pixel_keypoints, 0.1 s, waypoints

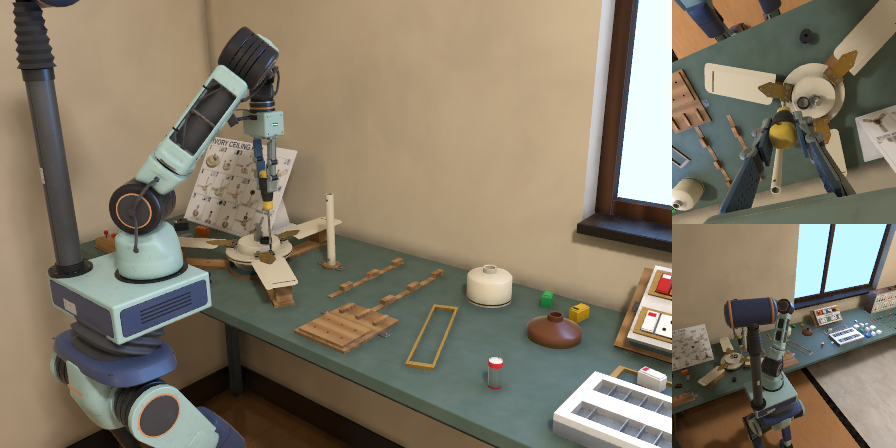R -177 -106 1696, 3 96 29, -68 -20 71, 31. Base. Camera 689, -3 -95 -31

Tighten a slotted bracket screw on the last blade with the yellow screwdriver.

R426367500437437507422436494
